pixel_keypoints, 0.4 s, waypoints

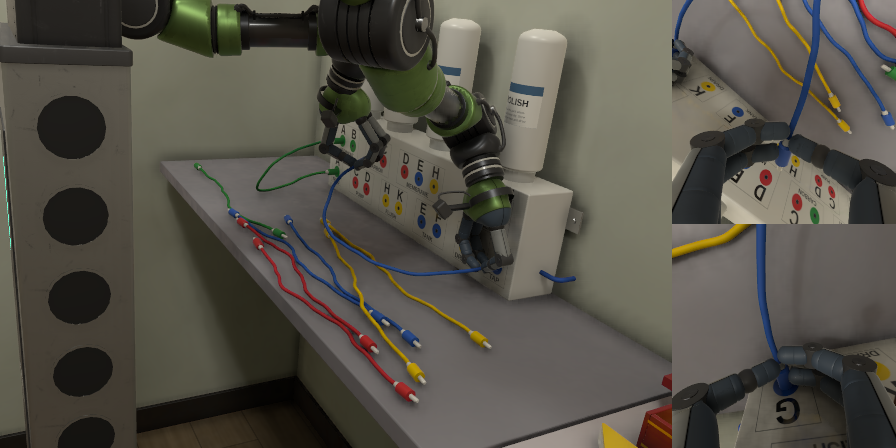R 232 74 1039, 3 92 38, -34 -35 87, 2, tips 0 -12 128, 12 3 130, -12 10 131. L 42 -98 1142, 25 89 38, -87 4 49, 3, tips 0 13 128, 12 -4 130, -12 -11 131. Base. Camera 436, 9 -94 -34

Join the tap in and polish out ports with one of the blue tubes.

R647450490651567479635549502t500489502i500519500m500511500 L507317498520416497529415499t500495497i500505497m500505498 B500500500
